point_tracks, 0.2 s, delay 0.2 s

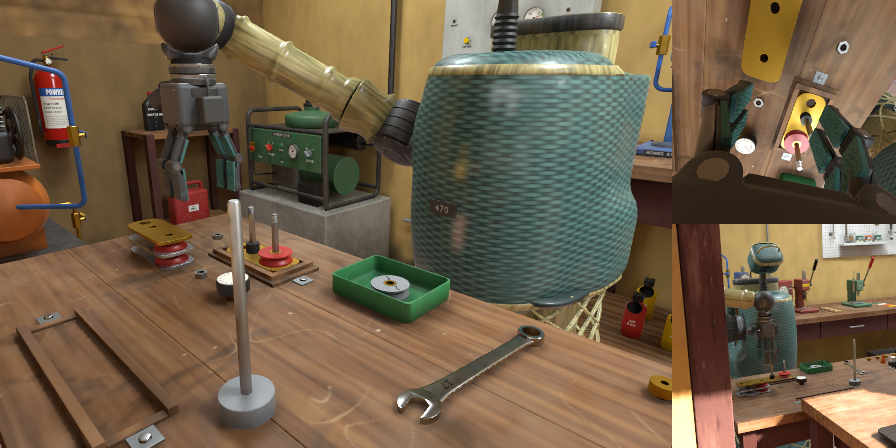R -202 -60 677, 0 95 30, 69 -22 69, 76. Camera 1075, 0 -95 -30
0: (194.5, 102.1, 0.641)
1: (172.4, 189.0, 0.644)
2: (229.1, 179.1, 0.710)

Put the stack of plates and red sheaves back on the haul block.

0: (147.0, 120.1, 0.668)
1: (125.5, 203.3, 0.671)
2: (184.3, 192.7, 0.737)
